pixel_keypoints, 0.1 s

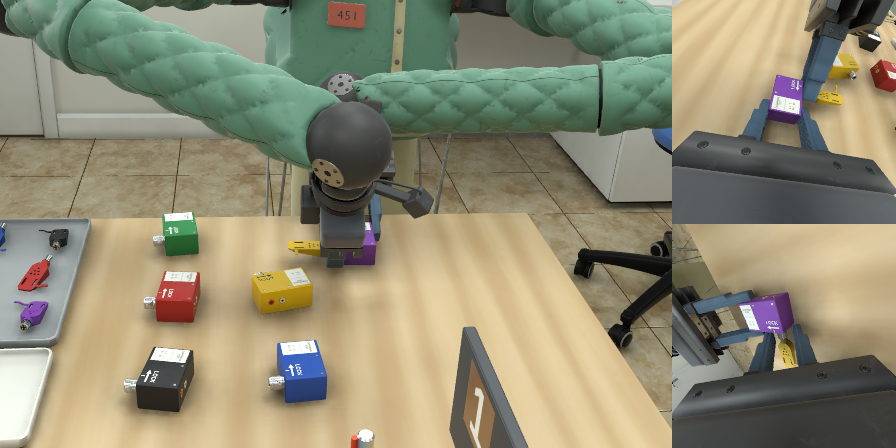R -1 28 1047, -7 51 86, 3 86 -51, 25. L 25 8 1095, 5 85 -53, -100 0 -9, 39. Camera 1337, 4 -88 -47

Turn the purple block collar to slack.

R504451500497506501498559499 L513395500498508500537508499
